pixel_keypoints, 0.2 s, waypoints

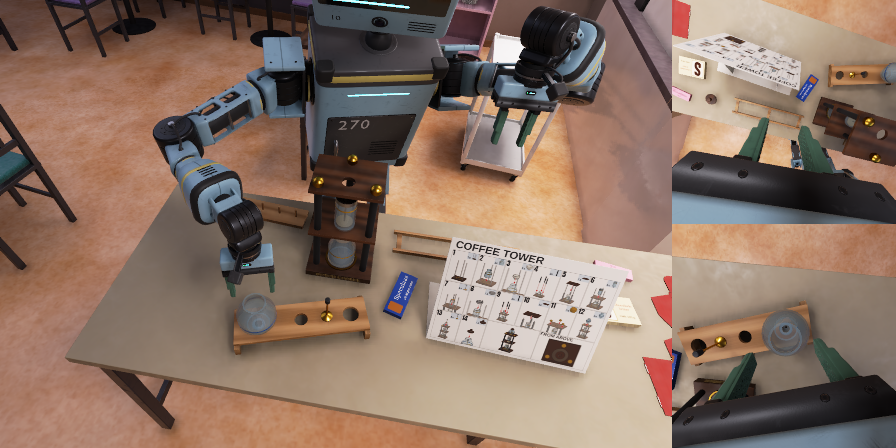R -198 153 913, -3 76 65, -99 9 -15, 80. L 362 -179 810, -6 77 64, -99 -11 4, 42. Base. Camera 993, 5 -67 -74

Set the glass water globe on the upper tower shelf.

R410545507 B500500500
